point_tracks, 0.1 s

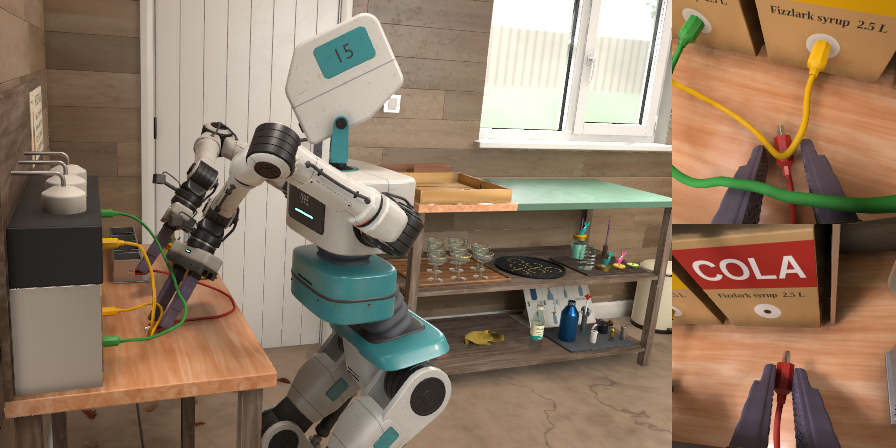R -451 102 1516, -49 84 -22, -35 4 93, 17. L -367 200 1356, -44 87 -21, -72 -20 66, 34. Base. Camera 551, 6 -97 -23
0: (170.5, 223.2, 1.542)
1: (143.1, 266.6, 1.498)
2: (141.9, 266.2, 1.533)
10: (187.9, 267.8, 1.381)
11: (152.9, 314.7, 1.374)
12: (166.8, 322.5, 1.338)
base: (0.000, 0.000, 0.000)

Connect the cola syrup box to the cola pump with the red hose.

0: (170.5, 223.2, 1.542)
1: (142.9, 266.5, 1.506)
2: (142.2, 266.3, 1.525)
10: (186.3, 268.5, 1.381)
11: (151.4, 315.6, 1.372)
12: (165.6, 323.4, 1.337)
